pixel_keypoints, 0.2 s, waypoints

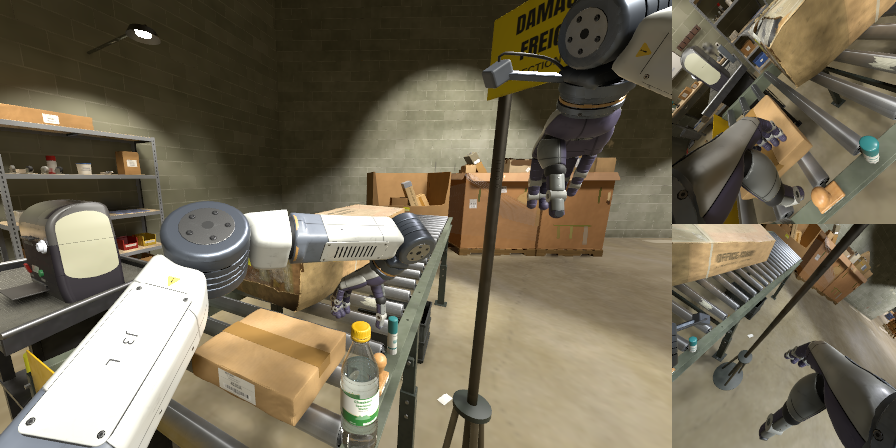R 317 -29 388, 0 98 18, 46 -16 88, 96, tips 15 -12 123, 21 106 124, 4 106 125, -13 107 122, -28 104 102. L 56 203 568, -1 98 18, 79 11 -60, 72, tips 15 -3 124, 21 -90 125, 4 -91 125, -12 -90 122, -27 -90 109. Base. Camera 437, 0 -98 -18

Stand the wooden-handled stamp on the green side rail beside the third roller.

R719346500 L506531545525616542490597545t500501500i500500500m500500500r500500500l500498499 B501500500
